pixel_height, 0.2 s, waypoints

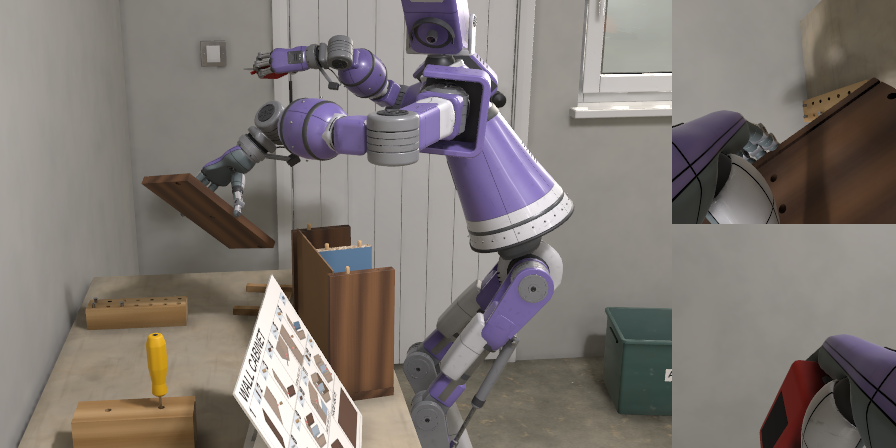R -185 339 2494, -56 34 76, -83 -16 -54, 33, tips -4 21 121, 21 65 124, 3 74 126, -16 67 122. L -251 514 1753, -28 74 -61, 80 -17 -57, 96, tips 16 20 119, 22 -111 121, 4 -110 124, -12 -110 120. Base. Camera 791, 0 29 96, 100 1 0

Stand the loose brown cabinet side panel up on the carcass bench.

R268072453500500500485t515548480i499475489m501482494r503494498 L211212278t495483504i500516505m499511502r500507502 B496474501
